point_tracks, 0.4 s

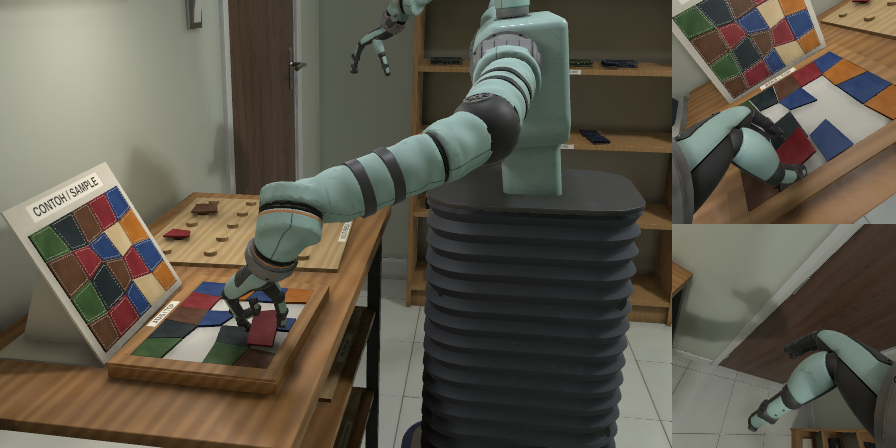R 86 -383 1903, 0 95 30, -81 -18 55, 81, tips 13 -10 103, 18 89 104, 3 90 105. L -98 133 1025, 26 78 56, 96 -14 -26, 22, tips 13 -15 104, 13 -63 106, 5 -37 54. Base. Camera 486, 0 -95 -30
0: (370.2, 20.2, 1.866)
1: (386.5, 71.1, 1.875)
2: (352.8, 68.5, 1.930)
3: (0.013, -0.010, 0.103)
4: (0.018, 0.089, 0.104)
5: (0.003, 0.090, 0.105)
10: (232.0, 253.9, 0.957)
11: (276.9, 320.0, 1.019)
12: (247.8, 323.2, 1.030)
13: (0.013, -0.015, 0.104)
14: (0.013, -0.063, 0.106)
15: (0.005, -0.037, 0.054)
base: (0.000, 0.000, 0.000)

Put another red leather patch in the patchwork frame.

0: (370.2, 20.2, 1.867)
1: (386.6, 71.1, 1.875)
2: (352.8, 68.5, 1.930)
10: (235.9, 254.2, 0.959)
11: (274.8, 321.4, 1.023)
12: (255.6, 323.4, 1.030)
13: (0.013, -0.022, 0.104)
14: (0.014, -0.056, 0.105)
15: (0.005, -0.037, 0.055)
